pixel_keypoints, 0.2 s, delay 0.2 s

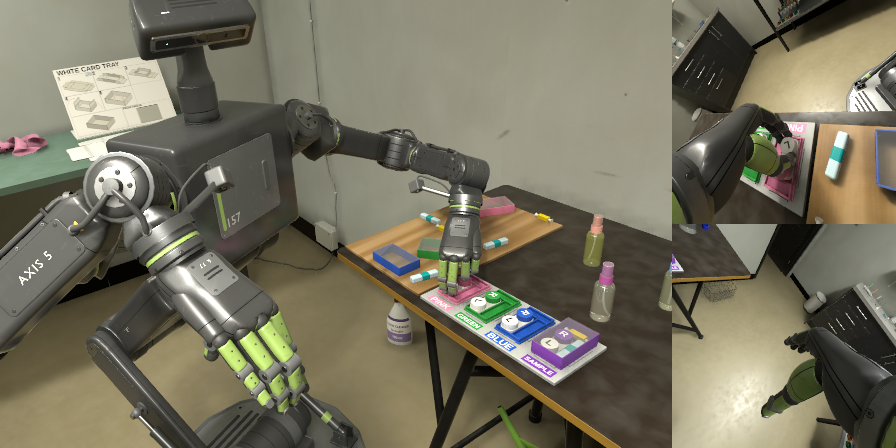R -88 151 552, 8 89 44, 84 17 -51, 96, tips 15 -12 123, 21 106 124, 4 106 125, -13 107 122, -28 104 102. L 230 118 1049, 8 89 45, 34 -45 83, 20, tips 16 -28 124, 24 -64 125, 6 -63 125, -10 -41 57, -22 -41 51. Base. Camera 620, -8 -89 -44

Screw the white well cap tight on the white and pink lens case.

R397568500376688500460740500 L614508500615578502612596497t500504500i500497500m500497500r499499499l500499499 B500500500
